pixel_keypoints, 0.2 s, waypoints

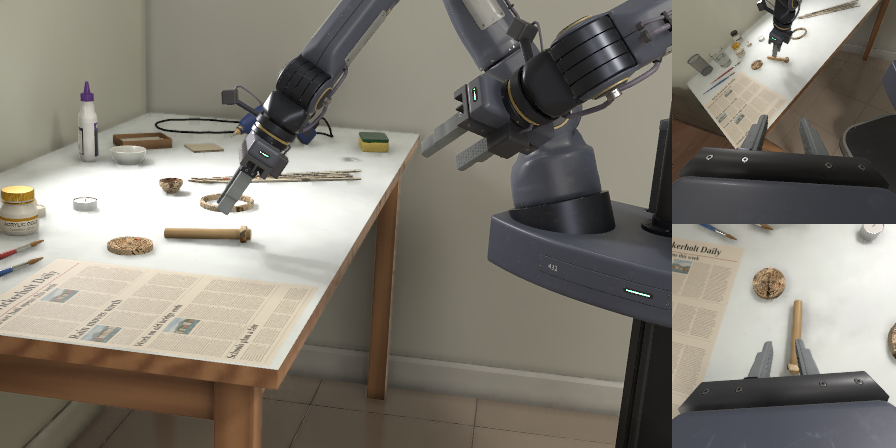R -175 -34 1510, -56 81 16, -11 -27 96, 32. L 135 -86 1146, -58 39 71, 81 26 53, 46. Camera 463, 5 -96 -28

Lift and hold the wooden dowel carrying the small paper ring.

R428381503387481503391465512 L682322500630404500590380500
